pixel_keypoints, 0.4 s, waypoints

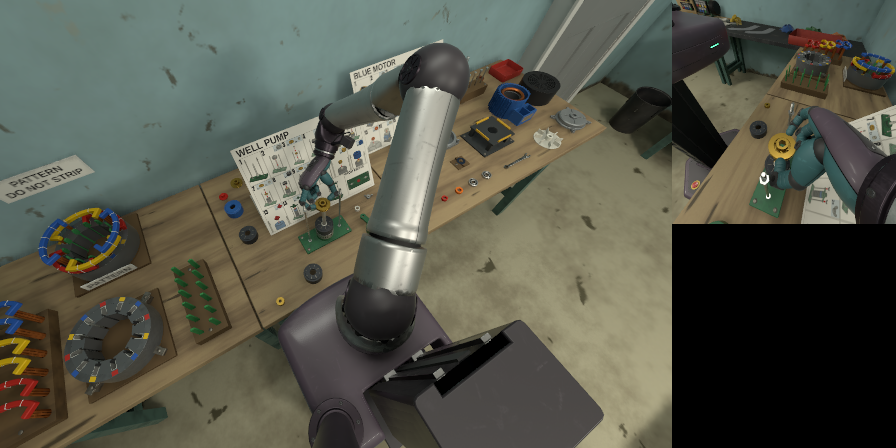R -38 -52 795, 27 80 53, -85 46 -27, 24, tips 16 20 107, 17 73 108, 7 44 64, -10 42 57, -21 41 52. Base. Head -31 60. Camera 834, 0 -50 -87

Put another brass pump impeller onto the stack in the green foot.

R472420509491472506481480510t500502499i501496499m500500500r500500499l500500500
